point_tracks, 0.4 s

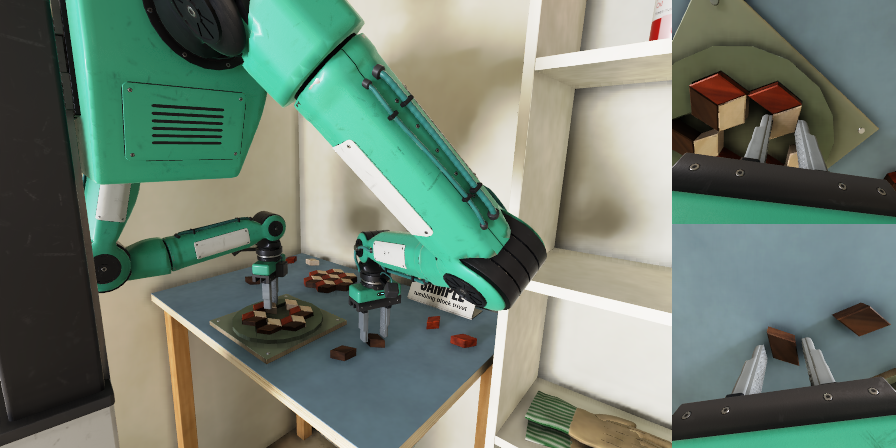R 88 253 847, 0 98 21, -91 9 -41, 42. L -175 208 989, 0 98 21, 25 -20 95, 28. Camera 452, 0 -98 -21
0: (374.3, 283.4, 0.822)
1: (384.4, 329.5, 0.860)
2: (361.3, 335.2, 0.835)
10: (268.5, 257.7, 0.964)
11: (273.6, 296.9, 1.011)
12: (266.2, 304.0, 0.966)

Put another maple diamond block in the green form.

0: (374.2, 283.3, 0.821)
1: (377.9, 331.0, 0.852)
2: (368.1, 333.4, 0.842)
10: (268.4, 257.8, 0.964)
11: (274.5, 296.0, 1.019)
12: (264.9, 305.2, 0.960)
